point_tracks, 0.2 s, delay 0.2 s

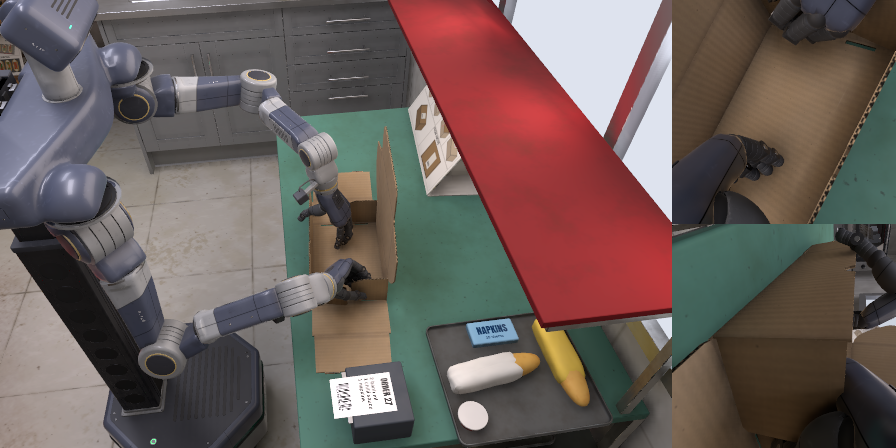R 54 156 1178, 71 45 54, -8 -71 70, 0, tips 11 39 124, 18 52 124, 5 51 125, -12 51 121, -27 50 109. L -40 17 1297, -42 48 77, -81 -58 -8, 96, tips 15 8 123, 21 -105 124, 4 -104 124, -12 -106 122, -28 -105 102. Base. Camera 982, -1 -70 -72
0: (320.0, 270.7, 1.114)
1: (359.2, 295.6, 1.171)
2: (358.2, 288.5, 1.185)
3: (0.011, 0.039, 0.124)
4: (0.018, 0.052, 0.124)
5: (0.005, 0.051, 0.125)
6: (-0.012, 0.051, 0.121)
7: (-0.027, 0.050, 0.109)
10: (339.3, 205.3, 1.204)
11: (300.0, 216.1, 1.292)
12: (337.9, 243.1, 1.301)
13: (0.015, 0.008, 0.123)
14: (0.021, -0.105, 0.124)
15: (0.004, -0.104, 0.124)
16: (-0.012, -0.106, 0.122)
17: (-0.028, -0.105, 0.102)
base: (0.000, 0.000, 0.000)

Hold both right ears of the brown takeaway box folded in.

0: (322.3, 274.4, 1.122)
1: (360.6, 299.7, 1.179)
2: (359.8, 292.6, 1.193)
3: (0.017, 0.069, 0.110)
4: (0.019, 0.039, 0.118)
5: (0.005, 0.041, 0.120)
6: (-0.012, 0.048, 0.120)
7: (-0.026, 0.048, 0.109)
10: (340.6, 203.7, 1.202)
11: (298.9, 211.9, 1.286)
12: (335.5, 240.6, 1.301)
13: (0.015, 0.011, 0.123)
14: (0.021, -0.104, 0.124)
15: (0.001, -0.127, 0.119)
16: (-0.012, -0.107, 0.122)
17: (-0.028, -0.104, 0.102)
